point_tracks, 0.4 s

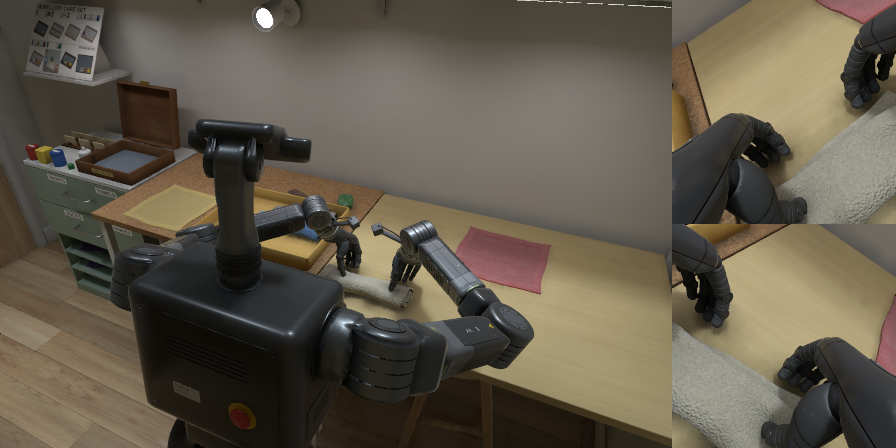R 159 158 1276, -26 86 43, 26 -36 89, 49, tips 15 14 124, 21 79 125, 4 79 125, -13 79 122, -28 79 110. L 39 126 1327, 11 95 28, -55 30 -78, 50, tips 15 -14 124, 21 -79 125, 4 -79 126, -13 -79 122, -28 -80 110. Base. Camera 1602, -1 -84 -54
0: (407.0, 243.4, 1.224)
1: (390.7, 286.3, 1.245)
2: (394.5, 274.4, 1.307)
3: (0.015, 0.014, 0.124)
4: (0.021, 0.079, 0.125)
5: (0.004, 0.079, 0.125)
6: (-0.013, 0.079, 0.122)
7: (-0.028, 0.079, 0.110)
10: (344.3, 227.2, 1.293)
11: (342.0, 271.5, 1.300)
12: (354.7, 262.5, 1.355)
13: (0.015, -0.014, 0.124)
14: (0.021, -0.079, 0.125)
15: (0.004, -0.079, 0.126)
16: (-0.013, -0.079, 0.122)
17: (-0.028, -0.080, 0.110)
base: (0.000, 0.000, 0.000)

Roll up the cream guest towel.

0: (405.2, 245.1, 1.207)
1: (390.8, 286.3, 1.249)
2: (395.1, 270.4, 1.305)
5: (0.004, 0.080, 0.125)
6: (-0.013, 0.080, 0.121)
7: (-0.027, 0.082, 0.109)
10: (341.6, 228.5, 1.277)
11: (342.4, 271.7, 1.305)
12: (355.8, 258.4, 1.355)
13: (0.014, -0.012, 0.124)
14: (0.021, -0.079, 0.126)
15: (0.004, -0.080, 0.126)
17: (-0.028, -0.082, 0.109)
